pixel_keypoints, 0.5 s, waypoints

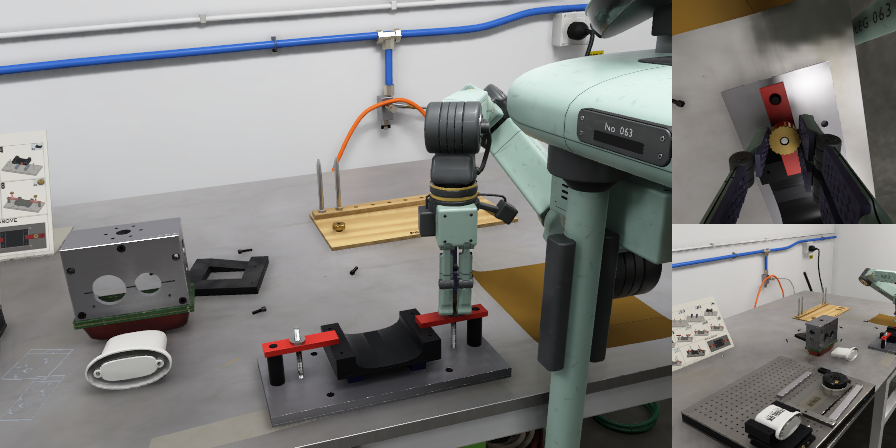R 169 104 876, 6 94 35, -3 35 -94, 28. Base. Camera 516, -6 -94 -35

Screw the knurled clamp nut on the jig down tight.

R615489499626602482604611517 B500500500
